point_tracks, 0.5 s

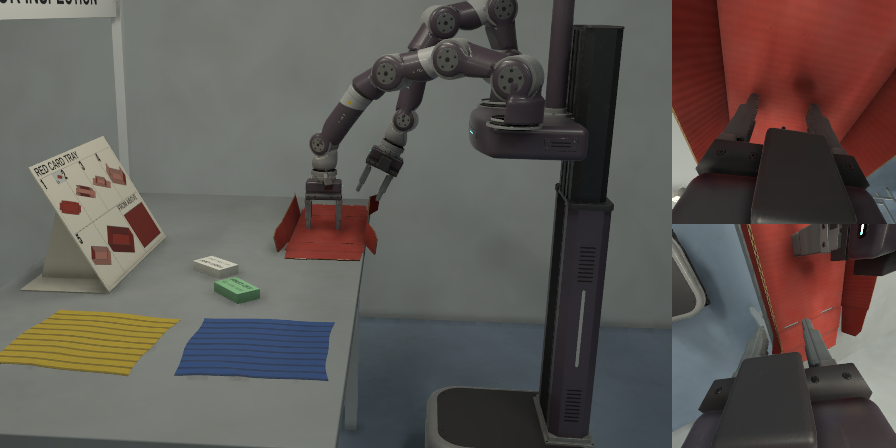R 93 -91 2234, -43 86 26, -90 -44 -5, 50. L -34 1 2169, -1 96 26, 100 3 -5, 70. Base. Camera 580, 1 -97 -26
0: (387.5, 152.6, 2.203)
1: (379.4, 196.0, 2.236)
2: (356.9, 185.0, 2.232)
10: (323.0, 180.1, 2.138)
11: (339.0, 223.7, 2.167)
12: (306.1, 222.8, 2.172)
base: (0.000, 0.000, 0.000)

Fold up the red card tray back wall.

0: (389.1, 148.0, 2.219)
1: (383.4, 191.6, 2.252)
2: (360.5, 181.8, 2.249)
10: (323.8, 183.4, 2.139)
11: (339.6, 227.1, 2.168)
12: (306.5, 225.9, 2.173)
